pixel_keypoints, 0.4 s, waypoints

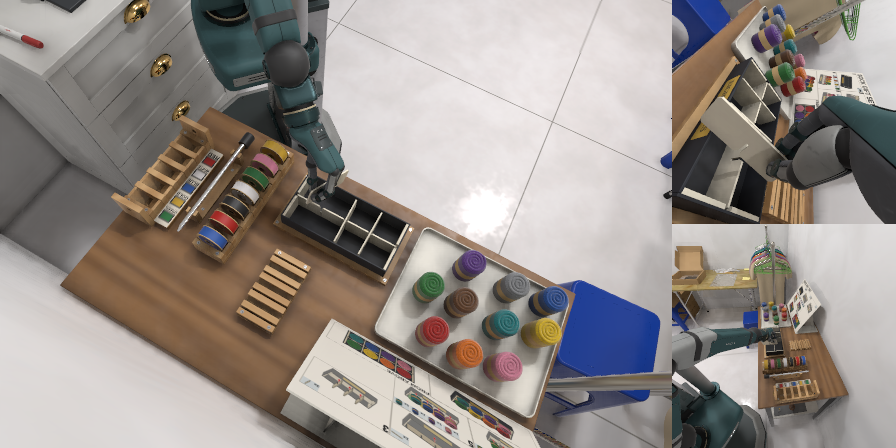R -38 -65 811, -24 67 70, 73 60 -32, 0, tips 16 40 124, 21 53 125, 5 53 126. Base. Camera 1632, 7 -38 -92

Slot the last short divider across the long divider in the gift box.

R498377534477456503485463505t502515494i499490496m500492496 B500500500
